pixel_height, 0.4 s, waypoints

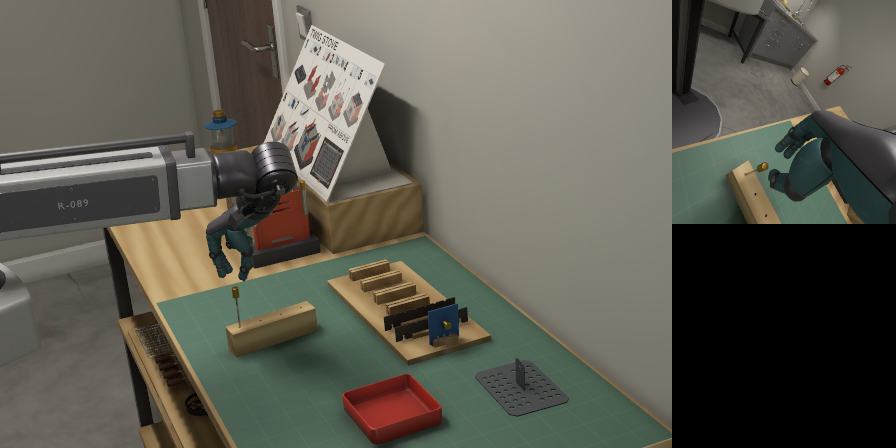R -252 812 1735, 2 100 3, -80 -1 59, 25, tips 15 27 122, 24 67 123, 6 67 123, -8 31 78, -18 32 70. Base. Camera 964, -4 39 92, 100 9 0

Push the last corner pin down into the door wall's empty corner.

R230273150496493502501t500499500i500500500m500501500r500500500l500500501 B500500500
